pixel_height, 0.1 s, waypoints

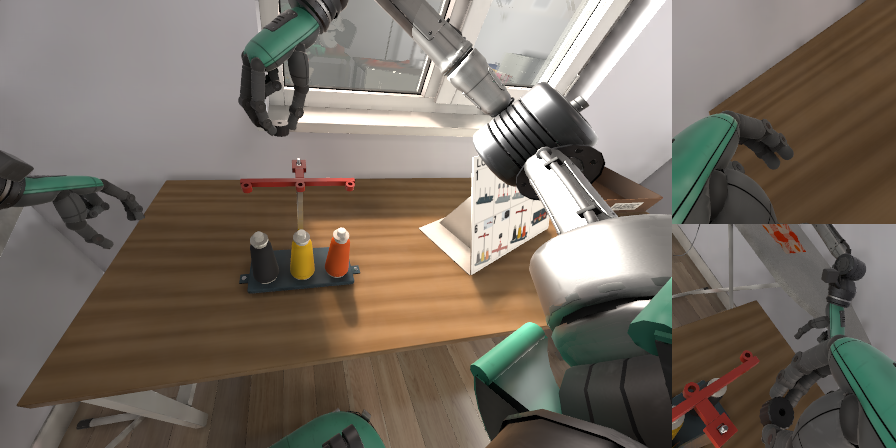R -75 138 363, -1 100 0, -84 0 -55, 21, tips 15 29 124, 23 65 125, 6 66 125, -10 43 56, -22 42 51. L -376 332 298, 22 98 -1, -3 0 -100, 58, tips 15 -10 125, 24 -83 126, 6 -83 126, -10 -40 66, -22 -40 59. Base. Head -28 34. Camera 475, 6 69 72, 100 -9 0

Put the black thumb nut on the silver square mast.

R286130317501498500486t501513497i500496498m500492497r500500500l501499500 L119226143500500500501t500501500i500500500m500500500r500500500l500500500 B500500500 E504500
